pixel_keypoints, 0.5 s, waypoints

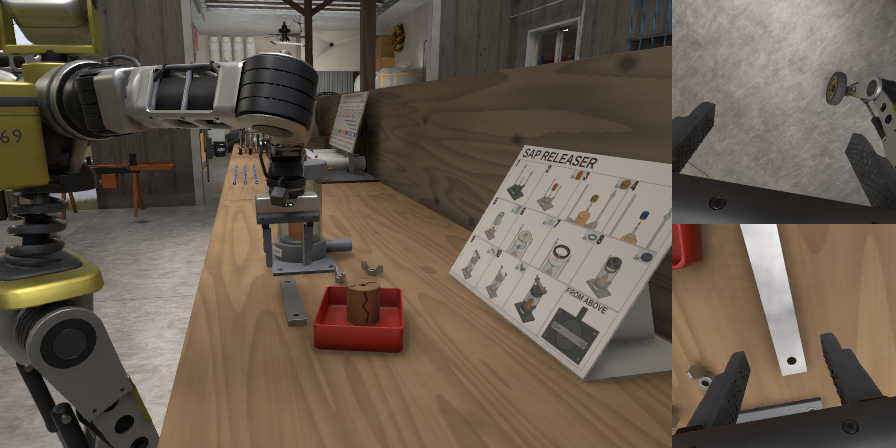R -88 65 917, 1 97 23, -98 5 -18, 60. L -789 -225 1367, 1 97 23, 70 16 -70, 110. Base. Camera 342, -1 -97 -23

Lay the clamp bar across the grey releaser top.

R451501503474593501431597502 L210311500 B500500500
